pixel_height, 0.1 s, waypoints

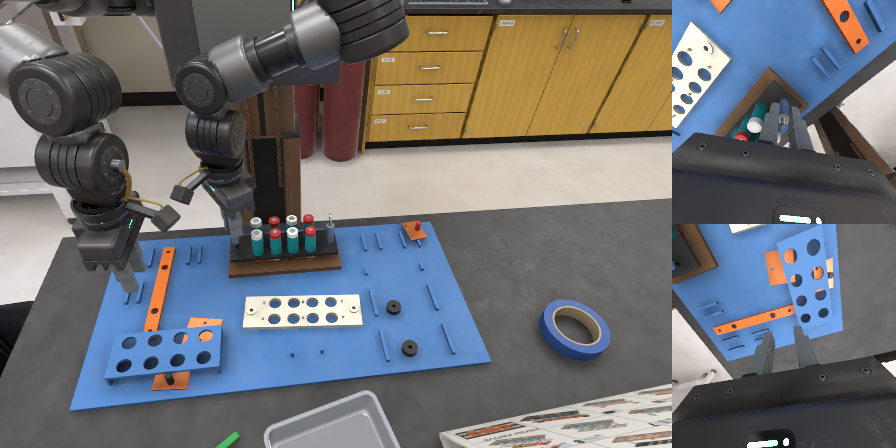R -282 511 414, 0 100 0, 6 0 -100, 28. L -168 567 578, 0 100 0, -62 0 79, 14. Base. Camera 662, 3 69 73, 100 -5 0

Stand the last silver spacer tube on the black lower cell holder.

R133274150500499500501 L233232081500499500486 B500500500
